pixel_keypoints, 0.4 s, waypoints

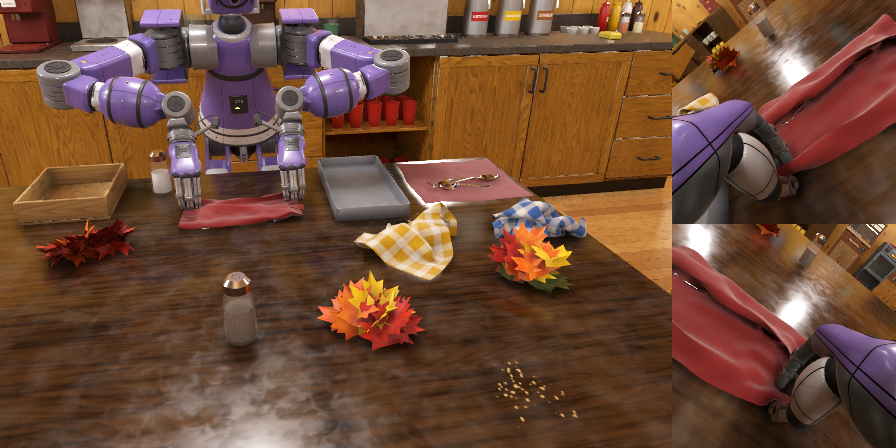R -331 -52 1231, 1 90 43, 23 42 -88, 17, tips 15 31 124, 21 63 126, 4 63 125, -12 63 122. L -115 -74 1274, 1 90 43, -13 -43 89, 14, tips 15 -33 124, 21 -62 125, 4 -63 125, -13 -61 122. Base. Camera 1258, 0 -90 -44

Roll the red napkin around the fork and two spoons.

R353394501360465496360470508t501513496i500491498m500496499r500494500 L450386502453454497453458507t501485495i500508497m500504498r500503500 B500500500
